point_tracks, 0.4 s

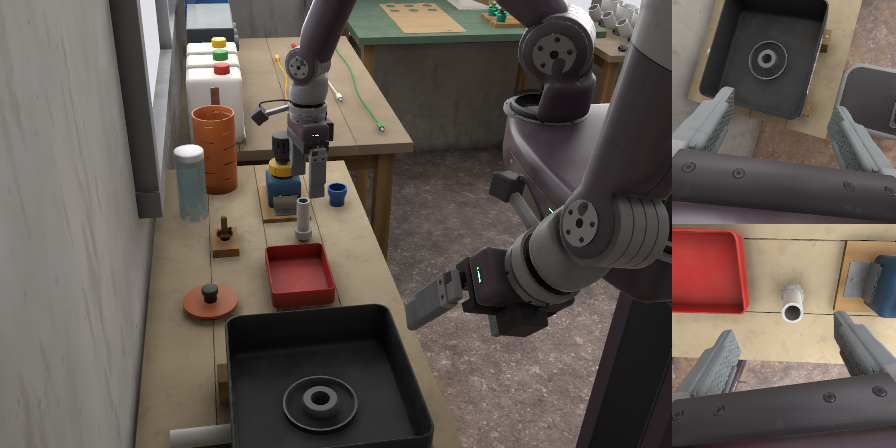R -55 -84 1326, -3 88 48, -37 -45 81, 94. L 129 98 739, -41 43 80, 91 13 40, 94. Base. Camera 729, 2 -86 -51
0: (306.6, 118.4, 1.268)
1: (316.5, 191.3, 1.279)
2: (296.4, 167.1, 1.372)
10: (529.8, 273.9, 0.642)
11: (501.8, 320.4, 0.761)
12: (410.7, 312.4, 0.716)
base: (0.000, 0.000, 0.000)

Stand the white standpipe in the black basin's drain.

0: (302.9, 130.6, 1.271)
1: (314.0, 202.9, 1.289)
2: (291.6, 176.2, 1.377)
10: (529.9, 274.0, 0.642)
11: (501.8, 320.5, 0.761)
12: (410.7, 312.4, 0.716)
